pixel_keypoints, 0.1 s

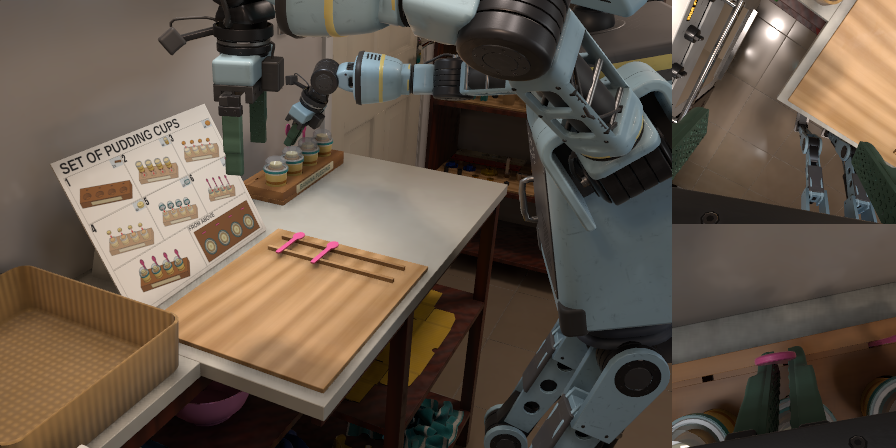R -118 -217 1883, -45 68 58, 44 -39 81, 9. L -111 -95 904, -2 90 43, 13 -42 90, 110. Base. Camera 1560, 2 -90 -43

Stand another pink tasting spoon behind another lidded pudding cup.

R474325501452380503456376499 L408241500 B500500500
